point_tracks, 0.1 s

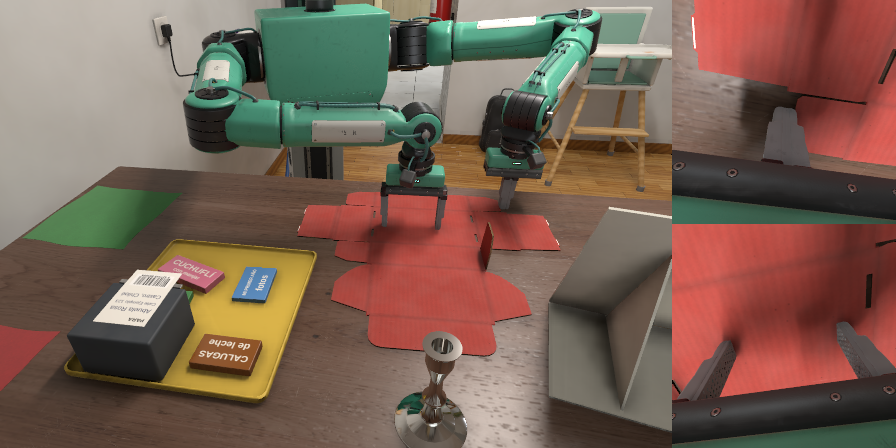R 157 -6 911, 2 84 54, -99 -6 13, 99. L 376 -48 972, 1 84 54, -99 -7 12, 0. Base. Camera 504, -2 -84 -54
0: (414.4, 168.0, 0.847)
1: (439.1, 221.8, 0.904)
2: (381.5, 218.6, 0.919)
10: (514.9, 151.7, 0.907)
11: (498.5, 201.2, 0.973)
12: (507.8, 201.8, 0.971)
base: (0.000, 0.000, 0.000)

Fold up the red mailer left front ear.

0: (414.1, 172.7, 0.852)
1: (438.8, 225.8, 0.910)
2: (381.2, 222.5, 0.925)
10: (524.4, 146.6, 0.898)
11: (498.5, 195.3, 0.964)
12: (507.5, 197.2, 0.964)
